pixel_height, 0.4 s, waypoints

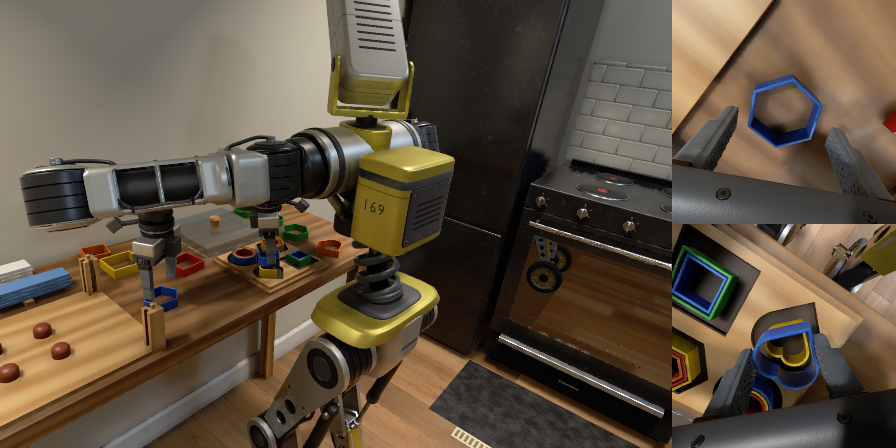R -110 519 995, 10 99 1, 11 0 -99, 53. L -331 533 837, 0 100 1, 17 0 99, 81. Base. Camera 588, 4 39 92, 100 -10 0

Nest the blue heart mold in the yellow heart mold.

R271253066500501500496 L159283052500500500500 B500500500
